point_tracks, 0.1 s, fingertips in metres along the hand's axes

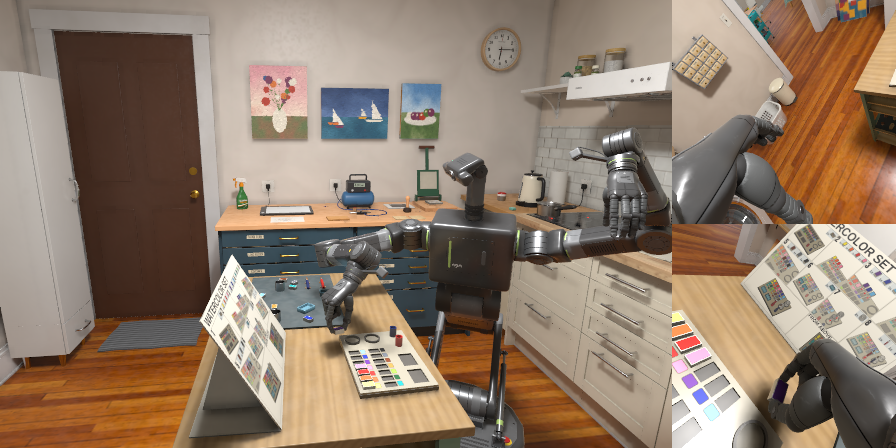R 6 295 1148, -2 99 12, -83 5 -55, 14, tips 15 27 124, 15 67 125, 7 45 63, -10 43 56, -22 42 51. L 674 8 984, 0 97 24, 39 -21 90, 96, tips 15 12 123, 21 -106 124, 4 -106 125, -13 -107 122, -28 -104 102. Base. Camera 632, 0 -97 -23
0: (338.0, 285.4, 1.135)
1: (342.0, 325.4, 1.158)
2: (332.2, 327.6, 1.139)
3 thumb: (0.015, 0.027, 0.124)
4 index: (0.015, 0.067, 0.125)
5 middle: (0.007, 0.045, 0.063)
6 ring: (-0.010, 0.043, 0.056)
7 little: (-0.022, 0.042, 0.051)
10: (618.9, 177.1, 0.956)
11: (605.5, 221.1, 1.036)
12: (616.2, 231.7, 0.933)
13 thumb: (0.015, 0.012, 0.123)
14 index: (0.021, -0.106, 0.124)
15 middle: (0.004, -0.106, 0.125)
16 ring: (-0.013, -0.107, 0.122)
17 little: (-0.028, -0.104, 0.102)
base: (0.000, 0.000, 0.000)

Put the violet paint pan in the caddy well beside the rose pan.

0: (349.0, 291.0, 1.099)
1: (350.4, 333.1, 1.114)
2: (343.8, 333.9, 1.107)
3 thumb: (0.016, 0.040, 0.121)
4 index: (0.017, 0.054, 0.122)
10: (619.0, 177.1, 0.956)
11: (605.6, 221.1, 1.037)
12: (616.3, 231.7, 0.933)
